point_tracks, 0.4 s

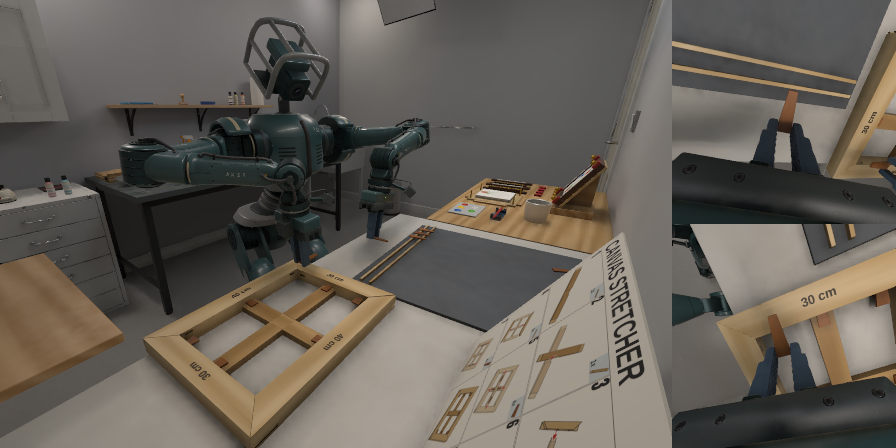R -82 84 751, 6 91 42, 71 26 -66, 18. L 104 28 883, -12 97 19, -60 9 -80, 18. Base. Camera 422, 0 -94 -35
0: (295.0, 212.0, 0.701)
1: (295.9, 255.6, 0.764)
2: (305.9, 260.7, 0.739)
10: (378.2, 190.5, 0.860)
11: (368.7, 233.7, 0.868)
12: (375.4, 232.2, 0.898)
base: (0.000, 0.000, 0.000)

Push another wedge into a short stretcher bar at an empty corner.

0: (280.4, 233.1, 0.691)
1: (284.4, 276.9, 0.748)
2: (290.5, 279.4, 0.737)
10: (345.5, 196.2, 0.831)
11: (336.7, 240.5, 0.840)
12: (340.9, 239.9, 0.856)
